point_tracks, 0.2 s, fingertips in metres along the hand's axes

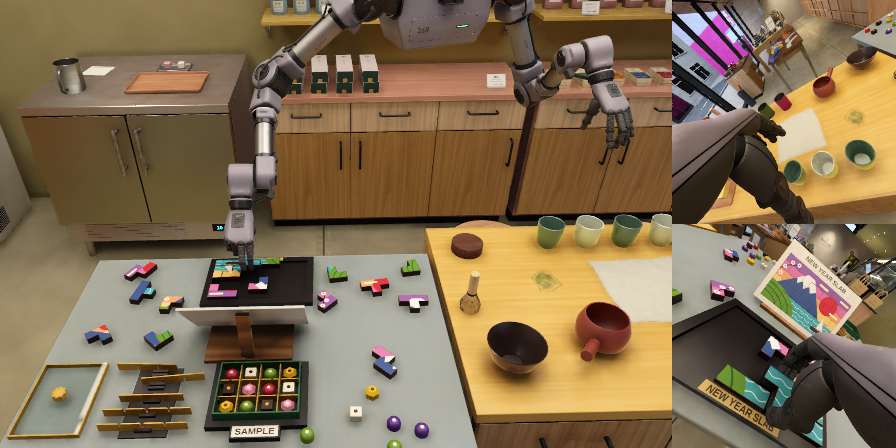R -236 95 1458, 1 82 57, 2 57 -82, 45, tips 15 16 124, 23 76 125, 5 76 125, -12 42 56, -28 39 51. L 715 -243 1461, 1 82 57, -30 -54 78, 96, tips 15 12 123, 26 -105 124, 5 -106 125, -16 -106 122, -40 -102 103. Base. Camera 953, -1 -82 -57
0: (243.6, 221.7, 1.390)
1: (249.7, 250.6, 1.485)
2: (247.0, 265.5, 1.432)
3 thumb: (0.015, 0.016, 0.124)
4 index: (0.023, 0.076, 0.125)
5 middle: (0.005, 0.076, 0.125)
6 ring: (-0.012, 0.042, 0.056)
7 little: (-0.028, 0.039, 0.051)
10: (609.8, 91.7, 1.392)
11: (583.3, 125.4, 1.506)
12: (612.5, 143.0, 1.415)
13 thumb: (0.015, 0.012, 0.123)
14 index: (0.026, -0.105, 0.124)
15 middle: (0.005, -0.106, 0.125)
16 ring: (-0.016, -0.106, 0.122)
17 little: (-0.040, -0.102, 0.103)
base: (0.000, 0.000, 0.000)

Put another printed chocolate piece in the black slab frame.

0: (243.9, 222.7, 1.391)
1: (249.5, 253.0, 1.481)
2: (247.4, 264.7, 1.439)
3 thumb: (0.016, 0.026, 0.123)
4 index: (0.023, 0.072, 0.125)
5 middle: (0.005, 0.071, 0.124)
6 ring: (-0.011, 0.041, 0.057)
7 little: (-0.027, 0.039, 0.052)
10: (609.8, 91.6, 1.392)
11: (583.3, 125.4, 1.506)
12: (612.5, 143.0, 1.415)
